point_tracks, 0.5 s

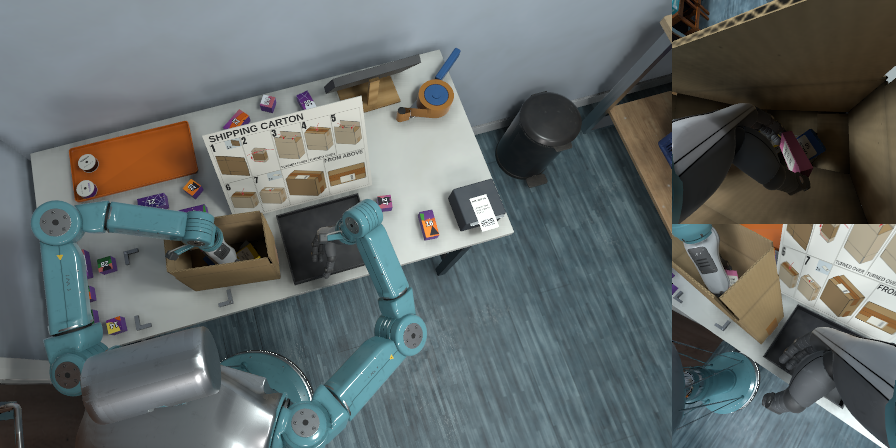R -36 102 1270, -22 86 46, -36 -51 78, 53, tips 15 13 124, 21 81 125, 4 81 125. L -322 74 1365, -39 -7 92, -71 -61 -34, 63, tips 16 -5 125, 21 -82 125, 4 -82 125. Base. Camera 2226, -1 -30 -96
0: (331.0, 222.6, 1.215)
1: (325.8, 272.5, 1.242)
2: (315.9, 255.9, 1.299)
3: (0.015, 0.013, 0.124)
4: (0.021, 0.081, 0.125)
5: (0.004, 0.081, 0.125)
10: (223.1, 256.4, 1.254)
11: (202.5, 241.4, 1.351)
12: (227.0, 259.7, 1.379)
13: (0.016, -0.005, 0.125)
14: (0.021, -0.082, 0.125)
15: (0.004, -0.082, 0.125)
base: (0.000, 0.000, 0.000)

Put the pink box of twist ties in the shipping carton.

0: (331.0, 222.5, 1.215)
1: (325.9, 272.5, 1.242)
2: (316.0, 255.9, 1.299)
10: (224.2, 257.6, 1.267)
11: (205.9, 244.4, 1.365)
12: (225.8, 259.3, 1.389)
13: (0.015, -0.016, 0.125)
14: (0.021, -0.075, 0.124)
15: (0.004, -0.078, 0.124)
